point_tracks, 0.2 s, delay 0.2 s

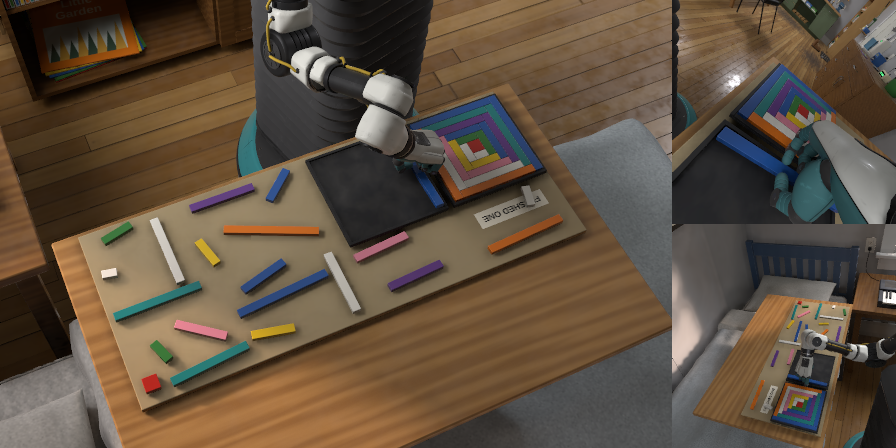R 157 -112 1860, -4 51 86, 91 -34 25, 5, tips 18 33 107, 19 59 108, 6 45 63, -10 42 56, -22 42 51. Base. Camera 1563, 4 -51 -86
0: (422.0, 129.8, 1.757)
1: (409.1, 168.2, 1.857)
2: (420.0, 164.2, 1.863)
3: (0.018, 0.033, 0.107)
4: (0.019, 0.059, 0.108)
5: (0.006, 0.045, 0.063)
6: (-0.010, 0.042, 0.056)
7: (-0.022, 0.042, 0.051)
base: (0.000, 0.000, 0.000)

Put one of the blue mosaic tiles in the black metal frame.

0: (421.9, 130.4, 1.759)
1: (409.5, 167.3, 1.861)
2: (418.4, 164.0, 1.866)
3: (0.018, 0.038, 0.104)
4: (0.020, 0.053, 0.105)
7: (-0.021, 0.041, 0.052)
